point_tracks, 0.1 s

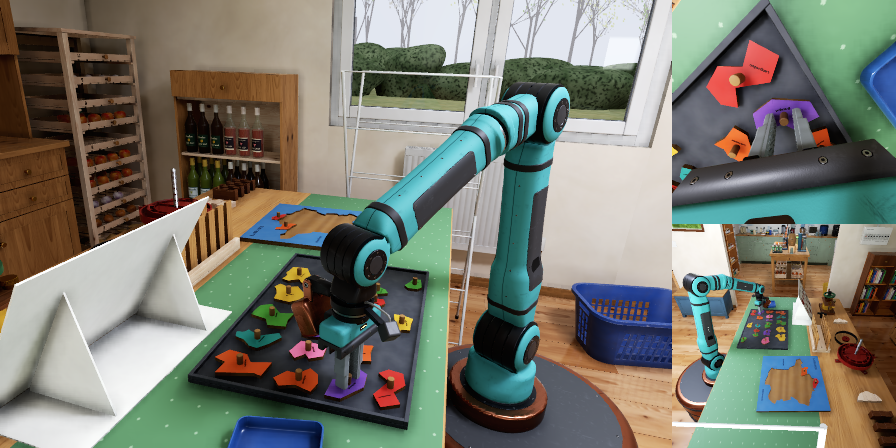R 20 258 757, -4 94 34, -61 25 -75, 24. Camera 527, 4 -94 -33
0: (350.5, 313.0, 0.716)
1: (354.6, 368.1, 0.773)
2: (339.2, 381.2, 0.740)

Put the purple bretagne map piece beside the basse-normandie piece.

0: (350.3, 313.2, 0.716)
1: (350.3, 371.7, 0.765)
2: (343.3, 377.7, 0.749)
